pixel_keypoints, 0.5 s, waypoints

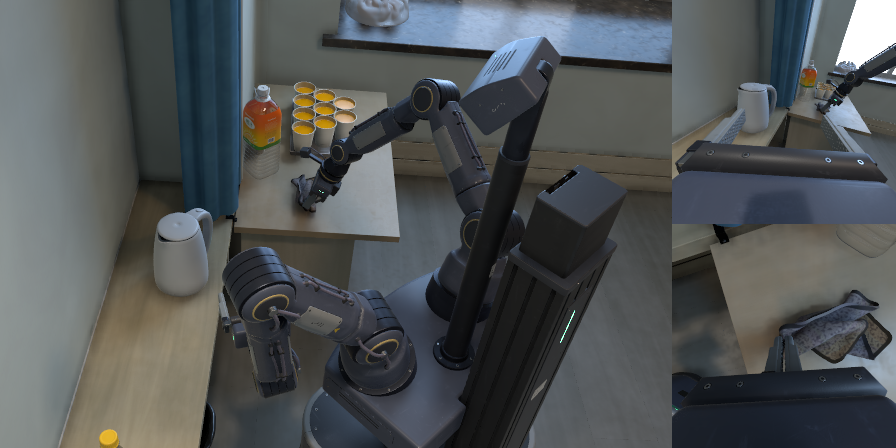R -78 -59 2089, -48 59 65, 20 -65 74, 3. L -177 147 1550, -29 -61 74, 96 -16 24, 110. Camera 1403, 9 -74 -67

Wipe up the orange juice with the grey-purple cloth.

R488449494467491495468486492 L427666500
